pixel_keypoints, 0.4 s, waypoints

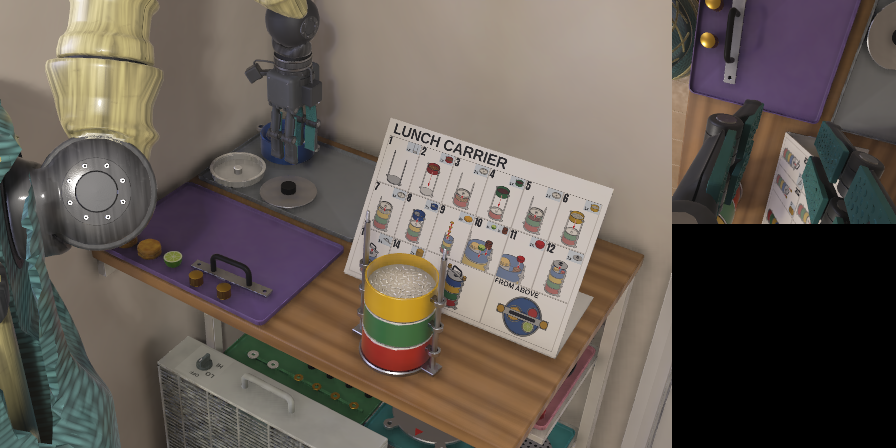R -72 -139 1656, -1 81 59, 58 -47 67, 44. Base. Camera 1985, 2 -81 -59

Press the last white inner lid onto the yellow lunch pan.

R424279582420379577432350583 B500500500
